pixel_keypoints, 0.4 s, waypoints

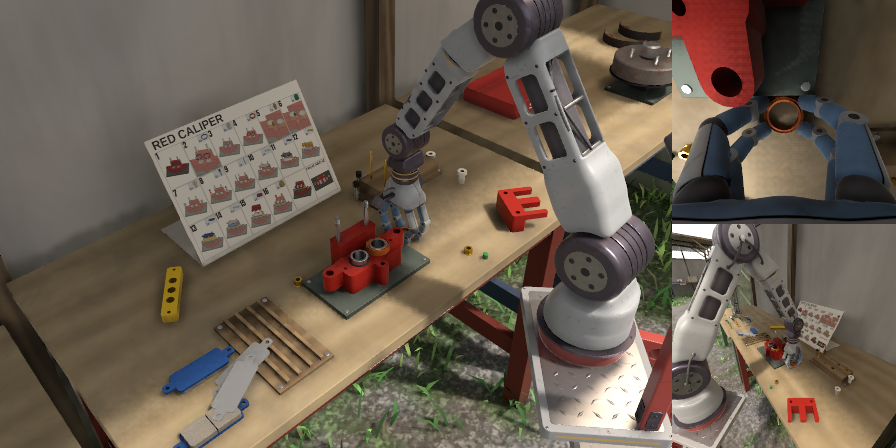R 157 17 1470, 5 79 61, -66 -43 61, 31, tips 19 -23 146, 18 23 146, -18 23 146, -18 -24 146. Base. Camera 1752, -5 -79 -61

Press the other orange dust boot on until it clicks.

R566430484571500488560490481t500509497i500487496m500487496r500512497 B500500500
